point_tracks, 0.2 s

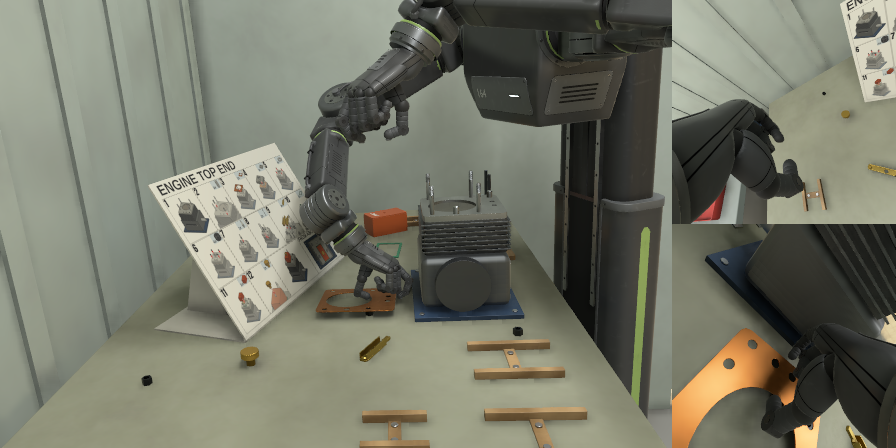R 88 142 1086, 6 98 18, 99 -3 -14, 31, tips 13 9 91, 13 70 91, 5 37 62, -9 34 55, -18 33 50. L 51 -103 753, 8 96 28, 96 -14 22, 14, tips 14 -21 91, 14 -58 91, 5 -37 63, -8 -33 56, -18 -33 50. Base. Camera 1184, -8 -96 -27
0: (379.7, 236.3, 1.064)
1: (368.8, 300.4, 1.090)
2: (396.7, 300.0, 1.082)
3: (0.013, 0.009, 0.091)
4: (0.013, 0.070, 0.091)
5: (0.005, 0.037, 0.062)
6: (-0.009, 0.034, 0.055)
7: (-0.018, 0.033, 0.050)
10: (368.9, 44.3, 0.720)
11: (387.2, 140.9, 0.757)
12: (362.1, 143.9, 0.750)
13: (0.014, -0.021, 0.091)
14: (0.014, -0.058, 0.091)
15: (0.005, -0.037, 0.063)
16: (-0.008, -0.033, 0.056)
17: (-0.018, -0.033, 0.050)
base: (0.000, 0.000, 0.000)

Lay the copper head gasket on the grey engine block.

0: (379.7, 236.3, 1.064)
1: (370.6, 300.3, 1.089)
2: (394.9, 300.0, 1.083)
3: (0.013, 0.014, 0.091)
4: (0.013, 0.065, 0.091)
7: (-0.018, 0.033, 0.051)
10: (368.9, 44.4, 0.720)
11: (387.5, 141.0, 0.757)
12: (362.0, 144.0, 0.749)
15: (0.005, -0.036, 0.062)
17: (-0.018, -0.033, 0.049)
